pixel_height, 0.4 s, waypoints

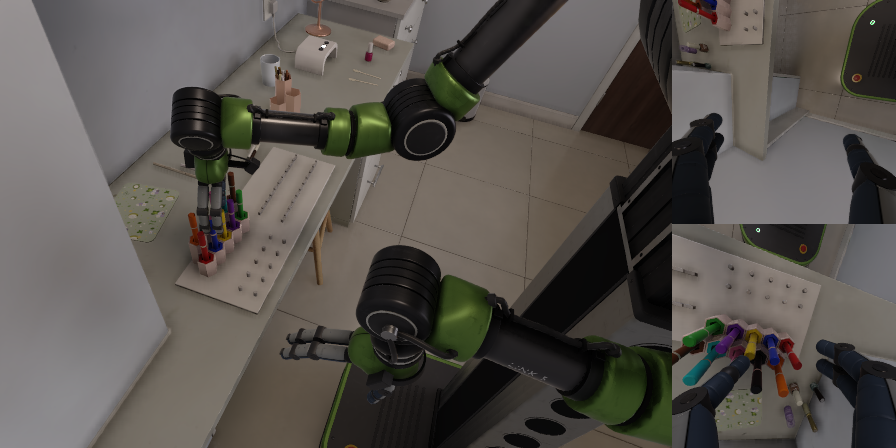R -167 618 555, 1 98 -19, 3 -19 -98, 72, tips 0 -47 147, 12 43 147, -12 43 147. L 60 578 235, -45 88 15, 84 47 -27, 126, tips 0 75 145, 12 -74 147, -12 -74 147. Base. Camera 785, 8 75 66, 99 -11 0

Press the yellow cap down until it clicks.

R218224138500500500498t500503499i500500500m500500500 L334371207 B500500500
